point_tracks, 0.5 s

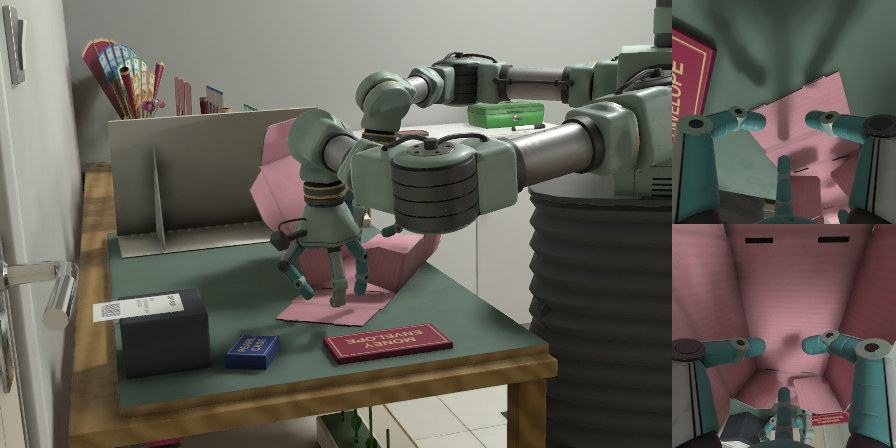R 57 20 1485, -10 99 14, 65 17 -74, 75, tips 0 -30 132, 26 15 133, -65 38 147. L -7 110 1260, 6 95 30, -96 -3 28, 66, tips 0 34 135, 26 -15 133, -52 -30 147. Base. Camera 439, -4 -97 -23
0: (374.8, 166.1, 1.468)
1: (349.6, 229.7, 1.520)
2: (386.5, 239.5, 1.449)
3: (0.000, -0.030, 0.132)
4: (0.026, 0.015, 0.133)
5: (-0.065, 0.038, 0.147)
10: (325.3, 220.2, 1.224)
11: (302.4, 295.9, 1.271)
12: (358.3, 299.1, 1.248)
13: (0.000, 0.034, 0.135)
14: (0.026, -0.015, 0.133)
15: (-0.052, -0.030, 0.147)
base: (0.000, 0.000, 0.000)

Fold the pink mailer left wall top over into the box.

0: (357.7, 187.1, 1.383)
1: (331.7, 253.6, 1.435)
2: (369.9, 265.2, 1.365)
3: (0.000, -0.030, 0.133)
5: (-0.066, 0.038, 0.146)
10: (322.1, 226.5, 1.212)
11: (312.6, 296.0, 1.280)
12: (346.7, 309.9, 1.225)
13: (0.000, 0.039, 0.141)
15: (-0.033, -0.019, 0.139)
base: (0.000, 0.000, -0.001)
